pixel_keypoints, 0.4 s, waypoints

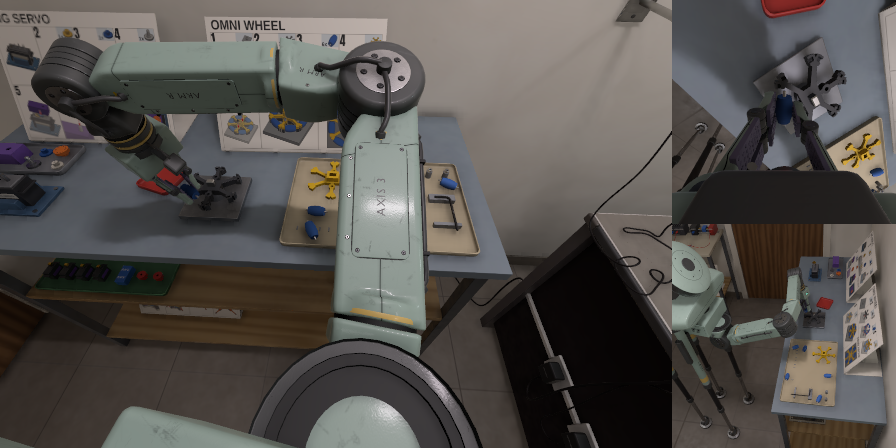R -299 -72 571, 5 42 91, 54 -78 33, 20. Base. Camera 489, 0 -62 -79

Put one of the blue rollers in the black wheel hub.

R314394520347459519357442514 B500500500
